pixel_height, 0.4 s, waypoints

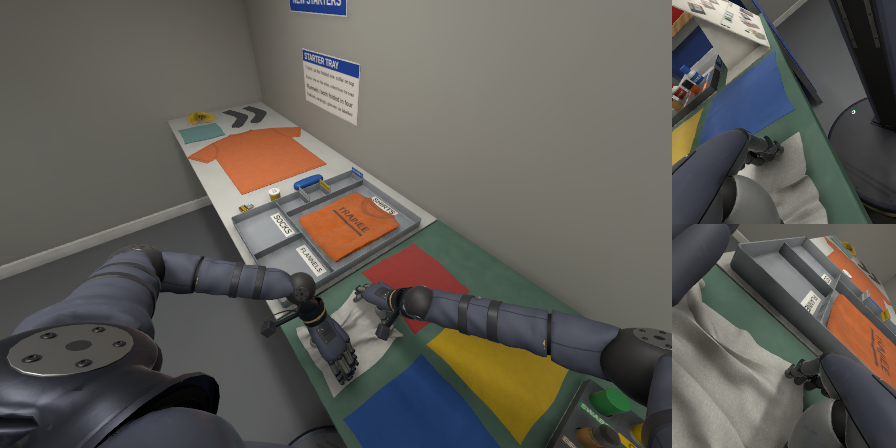R 103 681 332, -1 100 2, -67 -3 75, 96, tips 15 -12 123, 21 106 124, 4 107 125, -12 107 122, -27 101 104. L -21 682 206, 2 100 -1, -67 2 74, 96, tips 16 13 123, 21 -105 124, 4 -107 125, -12 -107 122, -29 -104 102. Base. Head 24 44. Camera 695, 0 69 72, 100 0 0

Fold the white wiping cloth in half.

R370311011499500500490t501507502i500500500m500499501r500500500l499503498 L327359011499500499492t499495502i500500500m500500501r500500499l500500500 E500500
